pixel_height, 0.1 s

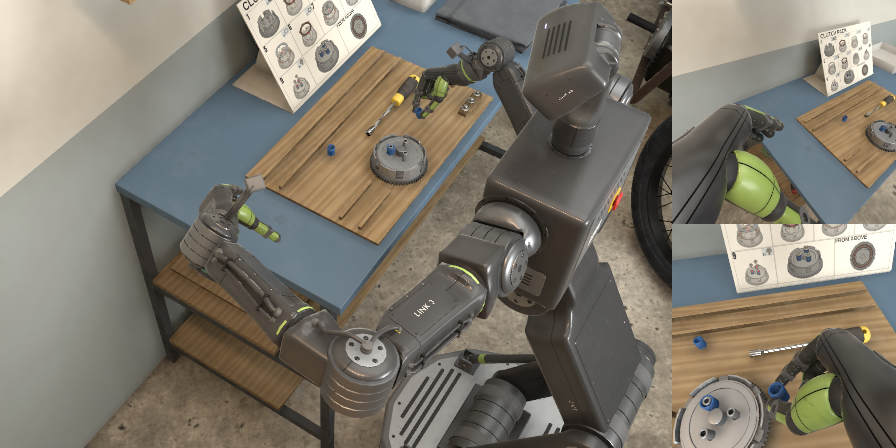R 210 1324 1408, -43 80 -42, -51 17 84, 5, tips 15 32 124, 16 60 126, 7 45 64, -10 42 57, -22 41 52. L -124 1076 888, 51 77 39, 61 1 -80, 96, tips 15 12 123, 21 -106 124, 4 -106 125, -13 -107 122, -28 -104 102. Base. Camera 1434, 1 78 63, 100 -1 0

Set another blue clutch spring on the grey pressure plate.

R418115107496490516495t501509497i501490497m500500499r500501498l500501499 L253213358 B500500500
